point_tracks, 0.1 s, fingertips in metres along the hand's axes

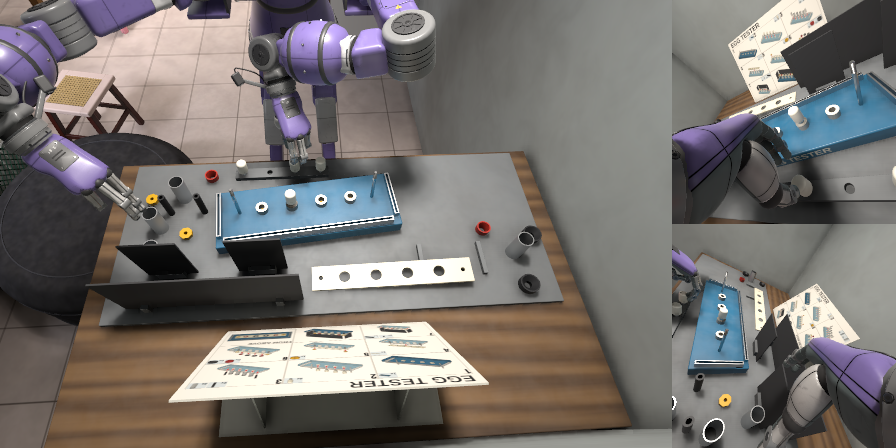R -404 -48 671, -1 49 87, 88 42 -23, 96, tips 15 -12 123, 23 106 124, 6 106 125, -10 40 66. L -105 -174 893, -1 50 86, -46 -77 44, 36, tips 15 -21 124, 24 -72 125, 6 -73 125, -10 -40 66. Base. Camera 797, 1 -49 -87
0: (71.3, 152.5, 0.567)
1: (88.2, 183.4, 0.684)
2: (135.7, 209.5, 0.658)
3 thumb: (0.015, -0.012, 0.123)
4 index: (0.023, 0.106, 0.124)
5 middle: (0.006, 0.106, 0.125)
6 ring: (-0.010, 0.040, 0.066)
10: (286.4, 112.7, 0.789)
11: (286.7, 142.7, 0.905)
12: (296.3, 158.7, 0.880)
13 thumb: (0.015, -0.021, 0.124)
14 index: (0.024, -0.072, 0.125)
15 middle: (0.006, -0.073, 0.125)
16 ring: (-0.010, -0.040, 0.066)
base: (0.000, 0.000, 0.000)

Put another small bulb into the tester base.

0: (71.4, 152.1, 0.567)
1: (88.2, 183.1, 0.684)
2: (135.8, 209.2, 0.658)
10: (286.9, 113.5, 0.793)
11: (286.3, 143.3, 0.909)
12: (297.9, 158.5, 0.886)
16 ring: (-0.010, -0.040, 0.065)
